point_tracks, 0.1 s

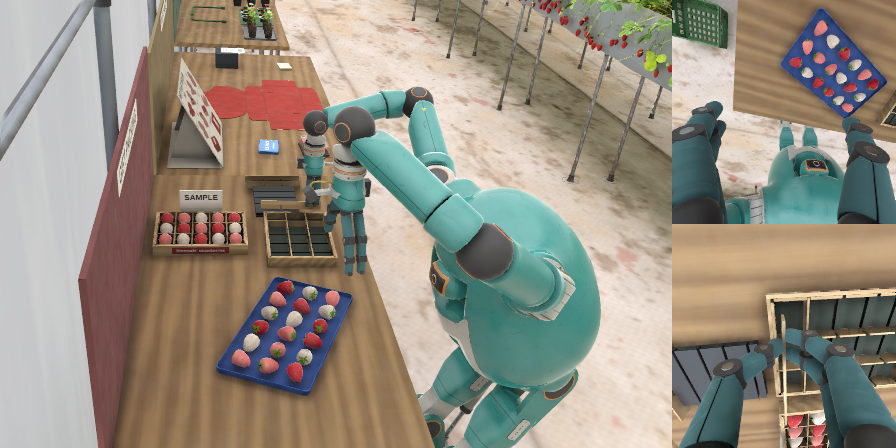R -73 -68 2018, -7 89 44, 15 45 -88, 0, tips 0 -7 145, 12 8 146, -12 7 147. L 10 39 1289, -9 86 50, -32 -49 81, 126, tips 0 75 145, 12 -74 147, -12 -74 147. Camera 1027, 8 -86 -50
0: (312.5, 161.0, 1.965)
1: (309.6, 198.1, 2.027)
2: (310.4, 201.0, 2.009)
3: (0.000, -0.007, 0.145)
4: (0.012, 0.008, 0.146)
5: (-0.012, 0.007, 0.147)
10: (346.7, 186.6, 1.230)
11: (328.0, 224.6, 1.348)
12: (354.1, 265.5, 1.230)
13: (0.000, 0.075, 0.145)
14: (0.012, -0.074, 0.147)
15: (-0.012, -0.074, 0.147)

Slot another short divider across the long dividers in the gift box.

0: (317.9, 168.7, 1.928)
1: (314.7, 206.8, 1.987)
2: (315.5, 209.6, 1.969)
3: (0.000, 0.008, 0.137)
4: (0.012, -0.004, 0.141)
5: (-0.012, -0.007, 0.140)
10: (346.6, 186.7, 1.230)
11: (327.9, 224.6, 1.348)
12: (354.2, 265.6, 1.230)
